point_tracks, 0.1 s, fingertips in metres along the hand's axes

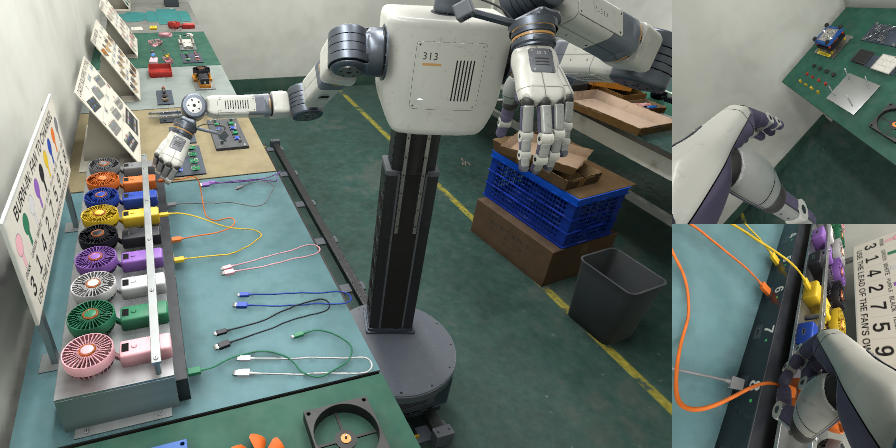R -479 -119 1434, -49 73 48, 2 56 -83, 0, tips 16 38 106, 20 49 108, 7 45 64, -10 43 56, -22 41 51. L 263 -115 747, -5 84 54, -4 -54 84, 96, tips 15 12 123, 21 -106 124, 4 -106 125, -13 -107 122, -28 -104 102. Base. Camera 791, 5 -84 -54
0: (180.2, 147.1, 1.376)
1: (166.5, 179.2, 1.442)
2: (164.7, 182.7, 1.425)
3 thumb: (0.016, 0.038, 0.106)
4 index: (0.020, 0.049, 0.108)
5 middle: (0.007, 0.045, 0.064)
6 ring: (-0.010, 0.043, 0.056)
7 little: (-0.022, 0.041, 0.051)
10: (534.8, 62.5, 0.682)
11: (501.0, 129.8, 0.796)
12: (527.8, 162.4, 0.698)
13 thumb: (0.015, 0.012, 0.123)
14 index: (0.021, -0.106, 0.124)
15 middle: (0.004, -0.106, 0.125)
16 ring: (-0.013, -0.107, 0.122)
17 little: (-0.028, -0.104, 0.102)
base: (0.000, 0.000, 0.000)

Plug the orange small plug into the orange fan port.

0: (178.8, 147.7, 1.373)
1: (165.0, 179.3, 1.440)
2: (163.2, 182.9, 1.424)
3 thumb: (0.018, 0.045, 0.103)
4 index: (0.021, 0.043, 0.104)
5 middle: (0.007, 0.045, 0.063)
6 ring: (-0.011, 0.043, 0.057)
10: (534.3, 62.8, 0.682)
11: (500.6, 130.0, 0.796)
12: (527.3, 162.6, 0.698)
